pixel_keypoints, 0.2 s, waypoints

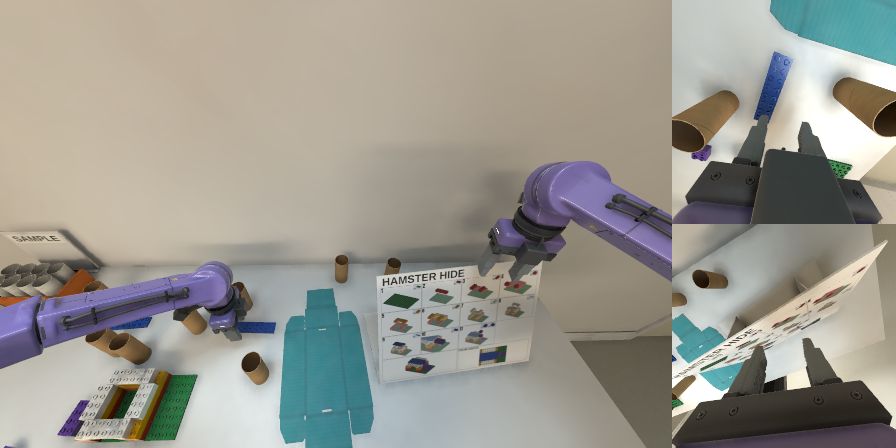R 346 99 496, 0 74 68, 97 15 -17, 51. L -269 280 637, -2 74 67, 16 66 -73, 45. Base. Camera 717, 0 -74 -68

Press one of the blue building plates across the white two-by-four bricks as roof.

R692508500641563501681573499 L400609558409659554414626551 B500500500
